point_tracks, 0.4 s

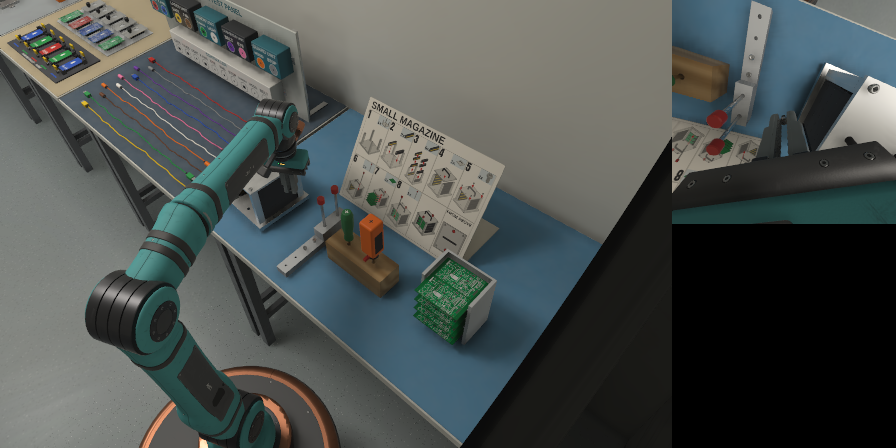R -117 -94 1386, 9 65 75, -96 -14 23, 10. Base. Camera 1142, -8 -65 -76
0: (282.6, 152.1, 1.295)
1: (295.4, 187.5, 1.382)
2: (284.6, 186.1, 1.389)
base: (0.000, 0.000, 0.000)

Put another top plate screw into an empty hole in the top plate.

0: (284.3, 117.3, 1.344)
1: (294.7, 153.4, 1.433)
2: (287.7, 152.5, 1.437)
